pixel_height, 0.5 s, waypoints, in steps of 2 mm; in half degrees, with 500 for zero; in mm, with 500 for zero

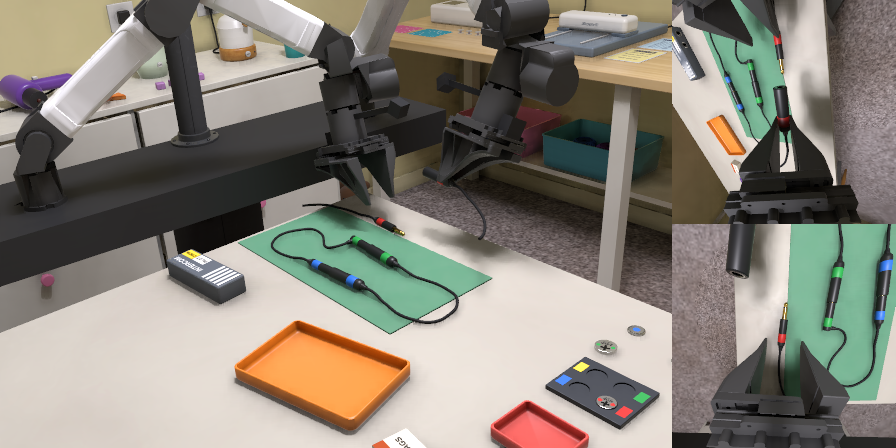R 34 443 1037, 16 95 -28, -81 -3 -58, 45. L 132 393 971, -41 89 -19, 77 45 45, 15. Camera 1259, -3 43 90, 100 8 0

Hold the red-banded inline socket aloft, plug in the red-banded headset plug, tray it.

R381218388496504507482 L446175433500500500490
